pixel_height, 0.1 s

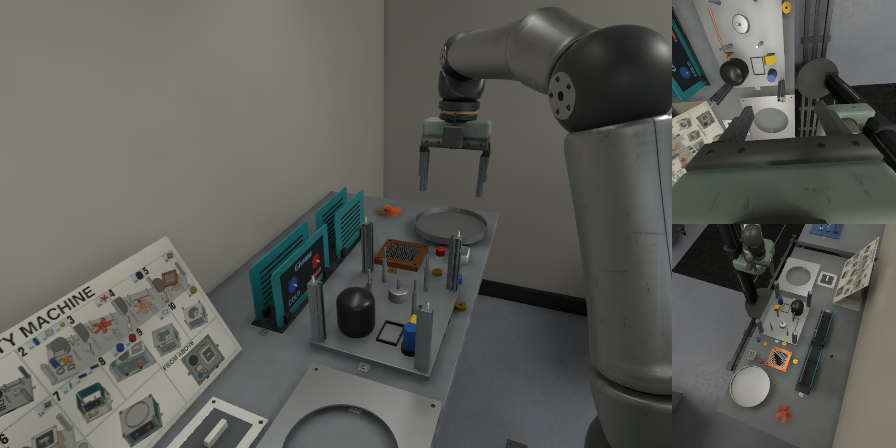R 197 296 732, -5 99 -13, 92 0 -40, 90. Base. Camera 671, -2 44 90, 100 5 0

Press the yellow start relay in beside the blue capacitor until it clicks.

R452185377500497500500 B500500500
